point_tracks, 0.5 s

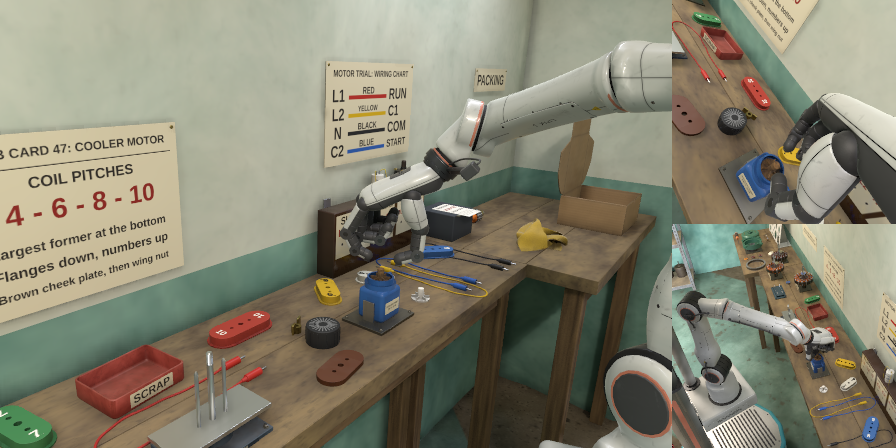R 80 70 951, -10 95 30, -98 -14 11, 23, tips 23 33 156, 24 92 157, 9 62 106, -14 57 94, -30 55 85. Camera 448, 2 -96 -29
0: (387.6, 197.9, 0.916)
1: (390.7, 263.1, 0.949)
2: (367.5, 259.7, 0.954)
3: (0.023, 0.033, 0.156)
4: (0.024, 0.092, 0.157)
5: (0.009, 0.062, 0.106)
6: (-0.014, 0.057, 0.094)
7: (-0.030, 0.055, 0.085)

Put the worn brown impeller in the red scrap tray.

0: (387.5, 206.6, 0.921)
1: (388.9, 270.9, 0.955)
2: (369.3, 268.0, 0.959)
3: (0.024, 0.039, 0.155)
4: (0.024, 0.090, 0.157)
5: (0.008, 0.062, 0.106)
6: (-0.014, 0.056, 0.093)
7: (-0.030, 0.056, 0.084)
